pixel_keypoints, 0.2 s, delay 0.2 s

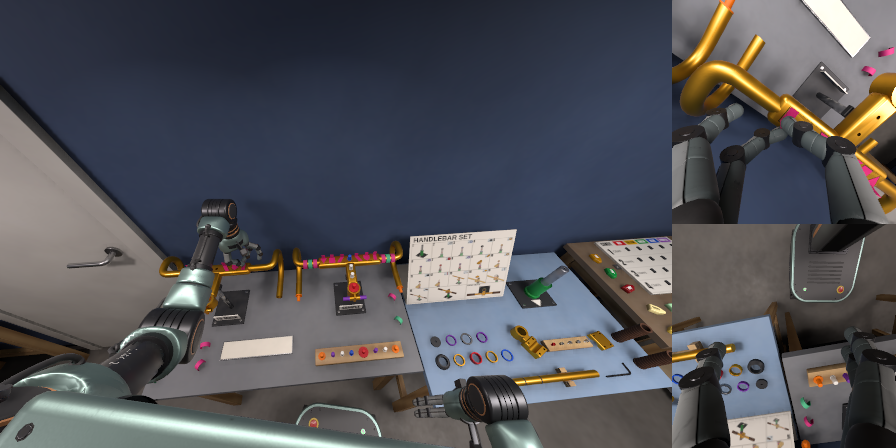R 285 479 578, -2 69 72, -100 -5 2, 126, tips 0 -75 146, 12 74 147, -12 74 147. L -325 135 787, 0 73 68, -76 45 -48, 16, tips 0 5 143, 12 -52 147, -12 -3 142. Base. Head 6 47. Camera 1693, 0 -68 -73

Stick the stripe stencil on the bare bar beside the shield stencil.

R629767500i500500500m500500500 L398520504405557508411553499t500497498i500500500m500504498 B500500500
